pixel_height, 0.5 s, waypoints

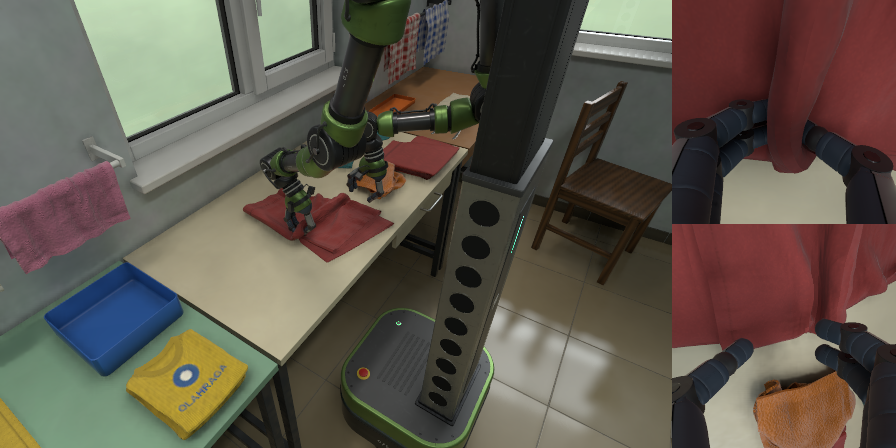R 65 742 1100, -28 94 20, -77 -34 54, 50, tips 0 -34 145, 12 33 146, -12 33 147. L -133 813 994, 0 100 1, 82 1 -57, 5, tips 0 10 142, 12 -12 144, -12 -12 144. Base. Camera 979, -2 62 78, 100 3 0

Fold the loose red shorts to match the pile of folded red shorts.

R372202208500500500502t500498500i500502500m500501500 L300231163499500499495t500482491i500515494m500515494 B500500500
